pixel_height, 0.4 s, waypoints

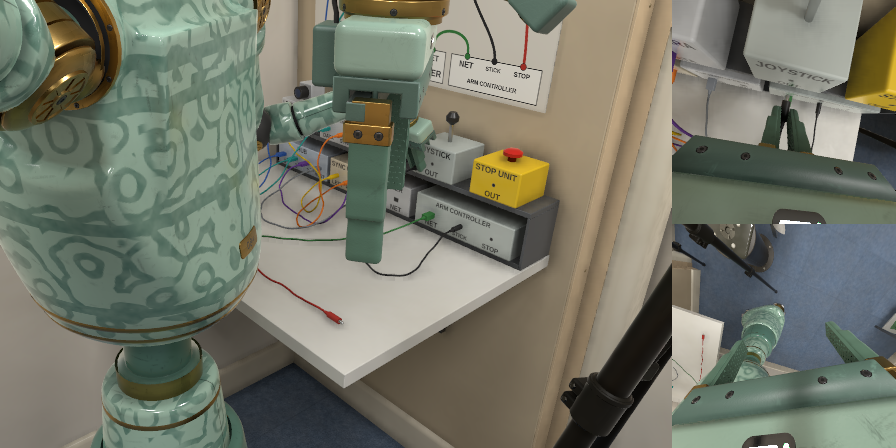R 35 160 374, 0 100 0, -21 0 -98, 110. L 191 435 1238, 35 87 34, 69 1 -73, 11. Base. Camera 611, 2 43 90, 100 -4 0

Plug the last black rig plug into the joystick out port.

R378202451 L419164172500500499489
